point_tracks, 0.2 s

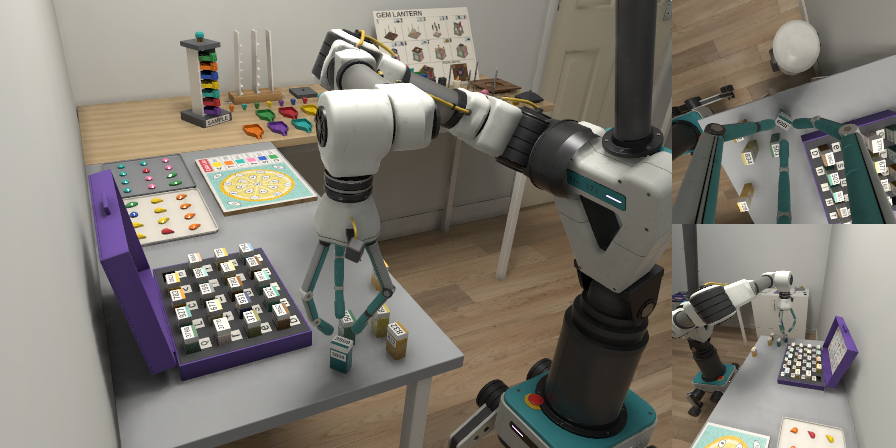R 8 138 789, -3 87 49, -91 -23 34, 30, tips 0 -21 199, 19 11 199, -18 11 199. Base. Camera 594, 3 -87 -49
0: (344.3, 248.6, 0.730)
1: (357.3, 325.8, 0.780)
2: (324.8, 315.6, 0.798)
3: (0.000, -0.021, 0.199)
4: (0.019, 0.011, 0.199)
5: (-0.018, 0.011, 0.199)
base: (0.000, 0.000, 0.000)

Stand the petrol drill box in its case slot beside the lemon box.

0: (347.3, 253.4, 0.733)
1: (360.6, 330.3, 0.783)
2: (328.6, 319.6, 0.802)
